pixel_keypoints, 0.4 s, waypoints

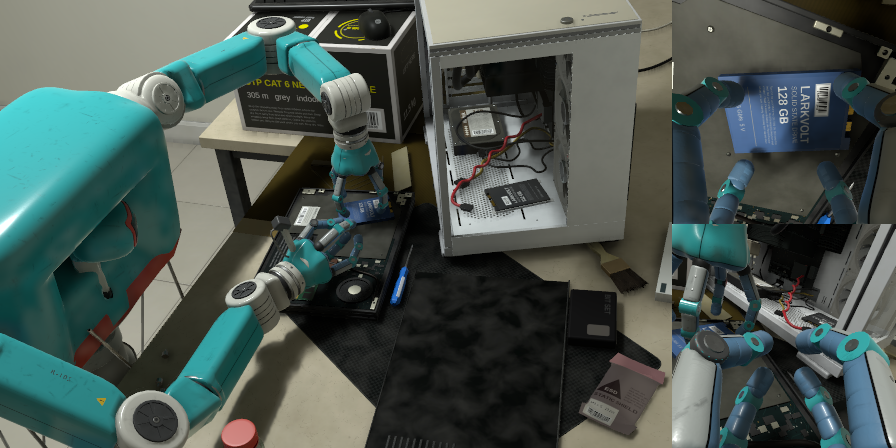R 18 13 1396, 69 -55 48, 70 67 -24, 26, tips 0 -19 123, 20 0 123, 0 20 123, -20 0 124. L 45 -45 1541, 14 79 60, 65 -53 54, 79, tips 0 51 124, 43 0 124, 0 -42 123, -46 0 124. Camera 936, -14 -79 -59

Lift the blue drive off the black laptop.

R459572500i501500500m500500500r500500500 L515377498538443496509477501t500491499i489500499m500510500r510500499
